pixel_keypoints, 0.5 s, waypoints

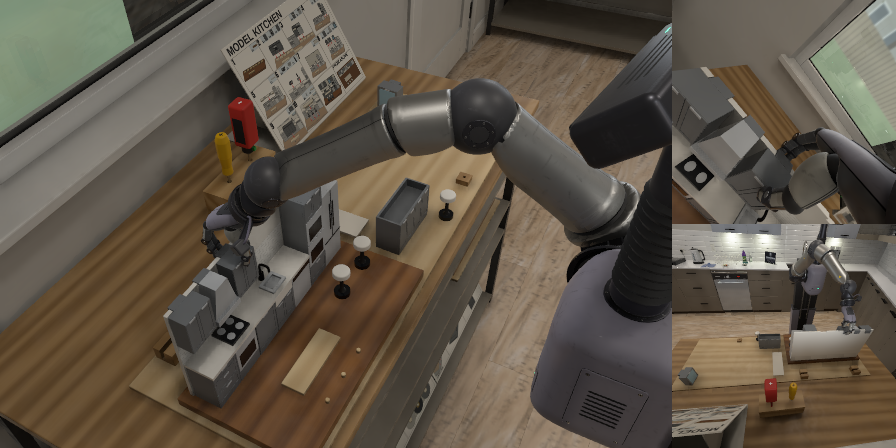R -169 50 1043, 8 72 69, -87 -29 40, 40, tips 13 12 104, 20 65 105, 6 65 105, -8 37 47. Base. Camera 993, -4 -72 -69

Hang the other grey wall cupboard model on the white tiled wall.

R381462502410553502382538501t501499500i500501500m500500500r500500500 B500500500
